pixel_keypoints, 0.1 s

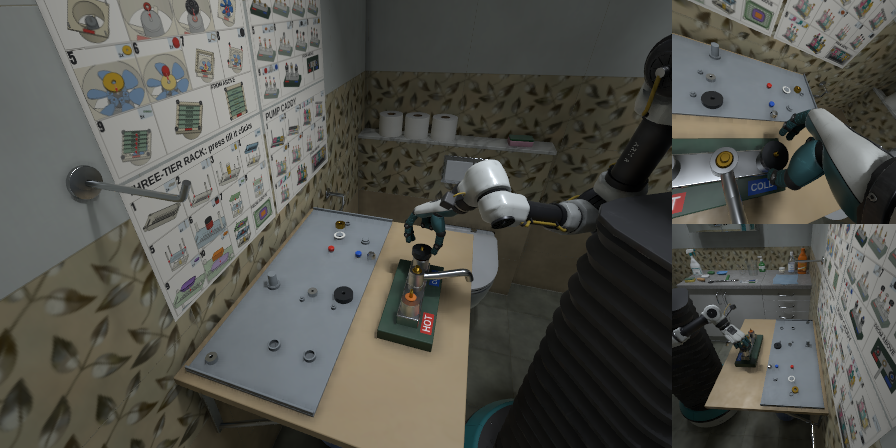R 214 47 841, -7 88 47, -64 -40 65, 56, tips 15 12 125, 23 82 125, 6 82 126, -10 41 63, -22 40 58. Base. Camera 638, -3 -84 -55

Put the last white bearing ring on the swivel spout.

R585443505588518510565501501t500500500i500500500m500501500r500500501l500500500 B500500500
